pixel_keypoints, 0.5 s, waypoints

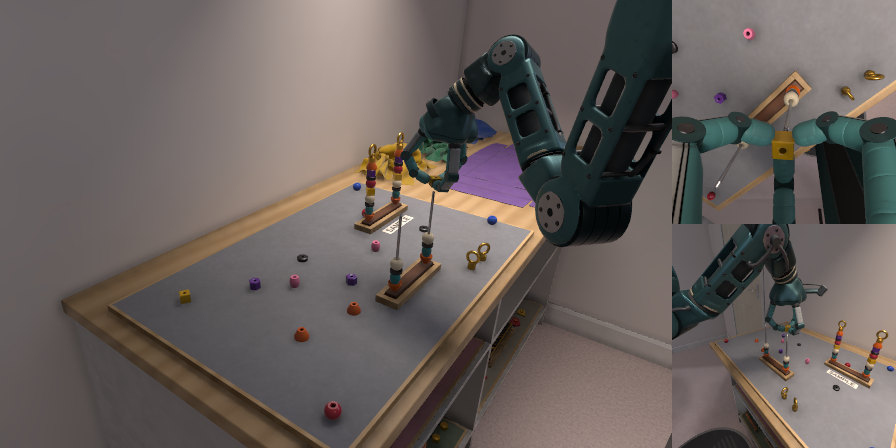R 177 -69 870, -13 87 48, 92 28 -26, 18, tips 0 -18 136, 15 8 136, -14 8 136. Base. Camera 510, 2 -90 -44

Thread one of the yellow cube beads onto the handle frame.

R610364511589456508601461513t500502499i498497498m502498499 B500500500
